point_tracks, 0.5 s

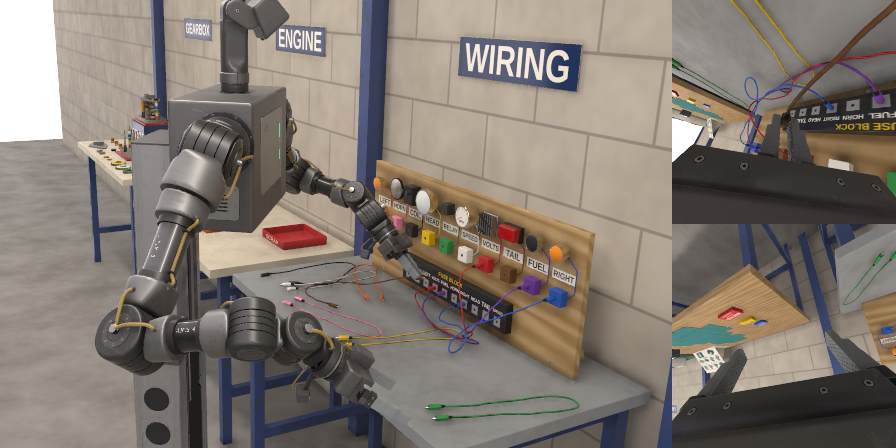R 99 298 1281, 80 53 27, -14 -27 95, 110. L 223 139 2099, 59 78 -20, 48 -14 87, 11. Base. Camera 865, 3 -96 -27
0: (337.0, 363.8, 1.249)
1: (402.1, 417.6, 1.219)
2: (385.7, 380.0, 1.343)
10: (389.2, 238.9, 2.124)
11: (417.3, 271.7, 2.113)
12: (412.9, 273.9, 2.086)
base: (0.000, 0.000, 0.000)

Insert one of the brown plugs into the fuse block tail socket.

0: (337.0, 364.1, 1.249)
1: (402.2, 417.9, 1.219)
2: (385.7, 380.2, 1.343)
10: (405.7, 235.9, 2.036)
11: (435.6, 266.9, 2.054)
12: (435.8, 268.8, 2.035)
